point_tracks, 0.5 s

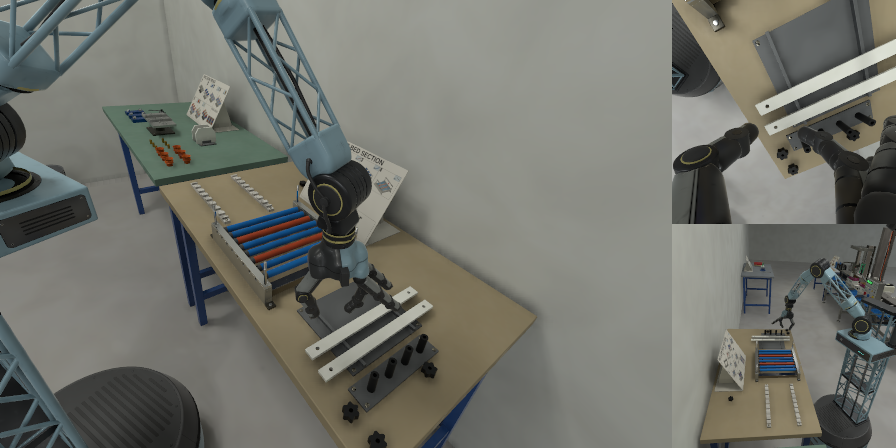R 0 174 682, -3 83 55, 98 -9 18, 52, tips 0 -47 176, 30 125 157, 0 29 178, -30 122 159. Base. Camera 1519, 10 -84 -53
0: (336.6, 262.0, 0.616)
1: (318.0, 307.7, 0.676)
2: (351.4, 303.0, 0.689)
3: (0.000, -0.047, 0.176)
4: (0.030, 0.125, 0.157)
5: (0.000, 0.029, 0.178)
6: (-0.030, 0.122, 0.159)
base: (0.000, 0.000, 0.000)

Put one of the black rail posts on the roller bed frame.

0: (380.6, 310.2, 0.576)
1: (360.2, 352.9, 0.638)
2: (386.5, 351.2, 0.644)
3: (0.000, -0.035, 0.175)
4: (0.030, 0.124, 0.158)
5: (0.000, 0.022, 0.177)
6: (-0.030, 0.125, 0.157)
